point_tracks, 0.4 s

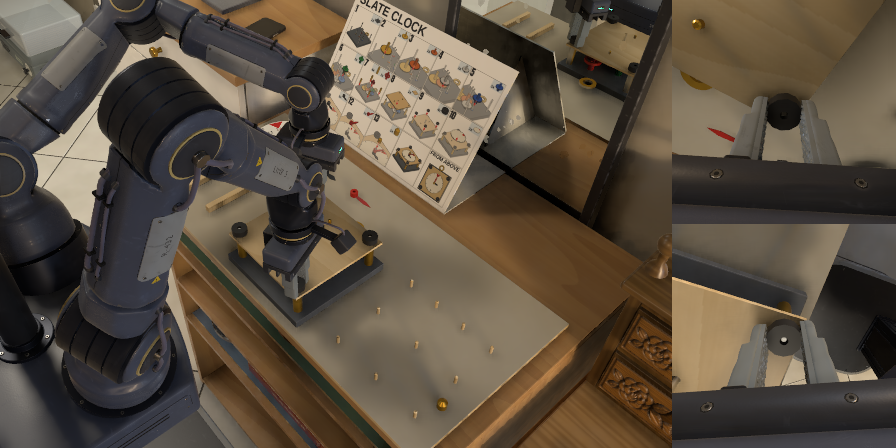R -63 95 1056, -1 70 71, -44 64 -63, 25. L -45 -68 1214, -1 70 72, -92 -28 26, 25. Base. Camera 914, 1 -70 -71
0: (292.7, 230.0, 0.971)
1: (302.2, 272.5, 1.070)
2: (288.8, 292.0, 1.042)
10: (309.0, 134.5, 1.128)
11: (299.2, 183.0, 1.220)
12: (321.6, 189.4, 1.208)
base: (0.000, 0.000, 0.000)

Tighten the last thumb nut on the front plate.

0: (292.5, 229.6, 0.971)
1: (304.2, 269.5, 1.074)
2: (286.3, 294.4, 1.038)
10: (309.1, 135.0, 1.128)
11: (296.1, 182.8, 1.221)
12: (324.8, 191.4, 1.205)
